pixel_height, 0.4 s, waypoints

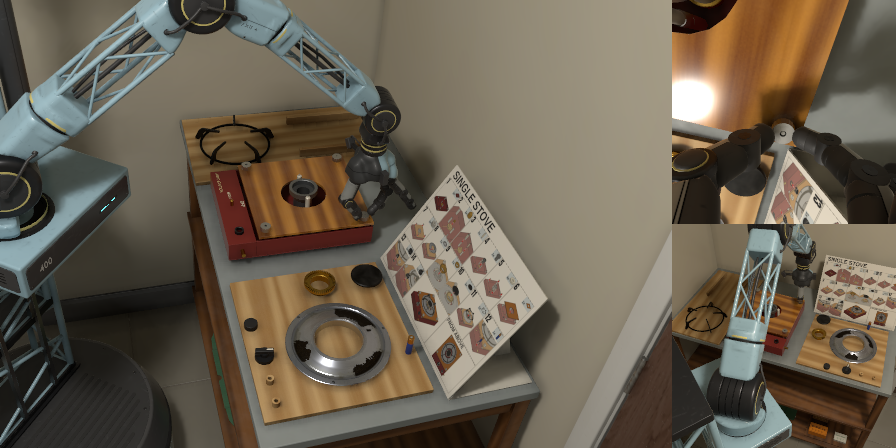R 161 1144 1379, 0 100 0, 88 0 47, 16, tips 0 -21 176, 30 112 167, 0 18 178, -30 112 168. Base. Camera 1247, 5 65 75, 100 -8 0

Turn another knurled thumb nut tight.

R364208104500540500501t500499500i500501500m500501500r500500500 B500500500
